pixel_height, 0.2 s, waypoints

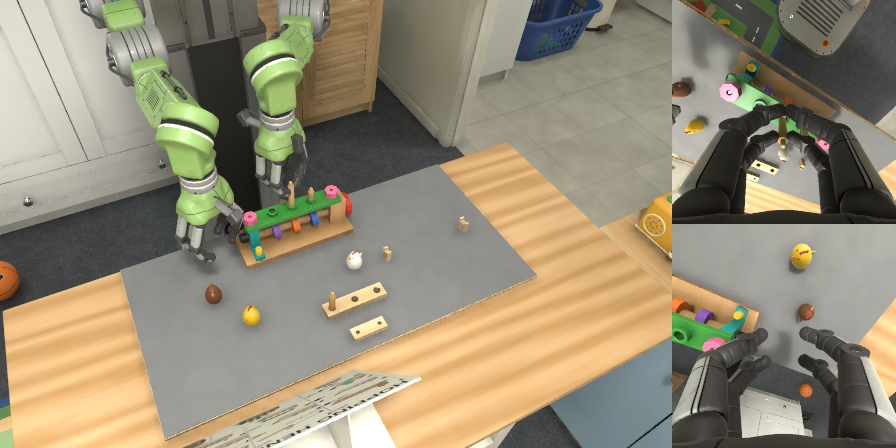R -206 739 607, 0 100 0, -63 0 -78, 34, tips 18 -25 147, 18 25 147, -18 25 147, -18 -24 146. L -88 714 736, 1 100 1, 56 -1 83, 0, tips 18 8 146, 18 -6 146, -18 -13 147, -18 11 147. Base. Camera 869, 2 75 66, 100 -2 0

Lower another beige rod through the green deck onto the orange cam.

R214240129500500500499t500500500i500500499m500500500r500500500 L283186141500500500500t500498499i500503498m500507497r500493497 B500500500
